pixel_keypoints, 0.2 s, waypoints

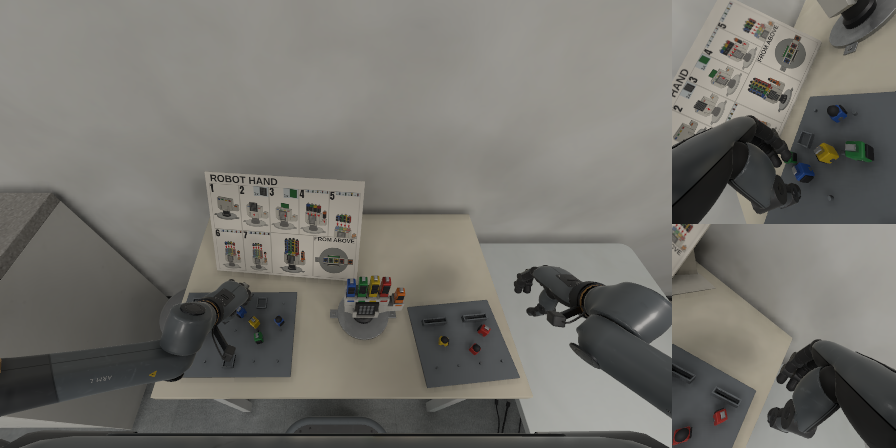R 424 166 656, 0 61 79, 1 -79 61, 33, tips 16 22 124, 26 71 125, 6 72 125, -13 40 66. L -257 215 760, -25 47 84, -49 69 -53, 33, tips 17 -22 124, 26 -71 125, 6 -71 125, -13 -40 67. Base. Head 0 53. Camera 799, 0 -61 -79

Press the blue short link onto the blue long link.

R722572500695630497684592503t500500500i500501500m500500500r500500500 L399605505395636507406614502t500500500i500500500m500500500r500500500 B500500500
